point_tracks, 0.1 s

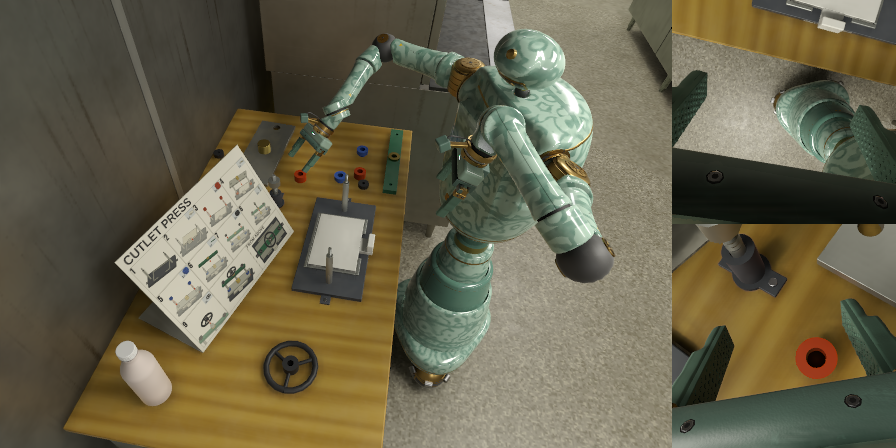R -126 -214 1505, -61 74 27, -54 -64 54, 83. L 244 -71 1013, -36 57 74, 16 -74 65, 110. Base. Camera 2051, 3 -65 -76
0: (319.2, 131.8, 1.472)
1: (305.7, 168.8, 1.477)
2: (290.7, 151.6, 1.532)
10: (472.5, 156.2, 0.924)
11: (441.6, 172.9, 1.055)
12: (441.5, 212.5, 0.971)
base: (0.000, 0.000, 0.000)

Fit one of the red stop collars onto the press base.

0: (319.7, 128.5, 1.495)
1: (306.7, 165.0, 1.497)
2: (291.0, 148.4, 1.551)
10: (472.5, 156.3, 0.925)
11: (441.5, 173.1, 1.055)
12: (441.5, 212.6, 0.971)
